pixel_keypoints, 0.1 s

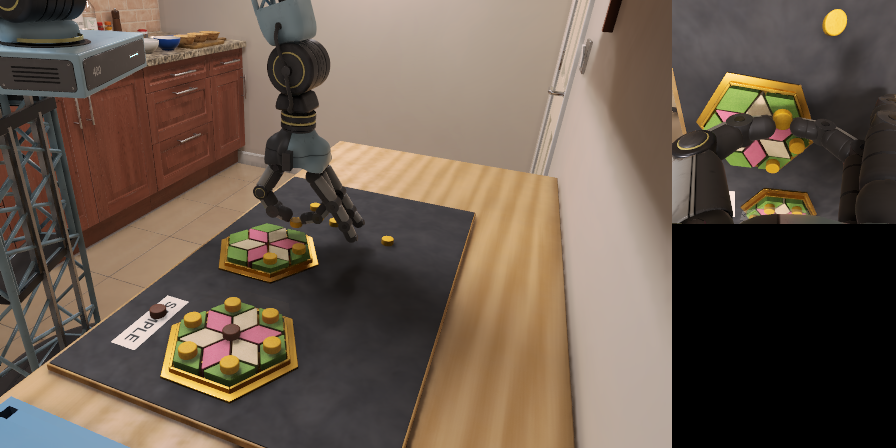R -73 -8 910, -5 89 46, 97 15 -19, 15, tips 0 -21 158, 30 111 168, 0 17 160, -30 111 168. Camera 478, 5 -89 -46

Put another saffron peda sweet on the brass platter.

R461413505454500504468504505t500501499i500506495m500498499r500500500
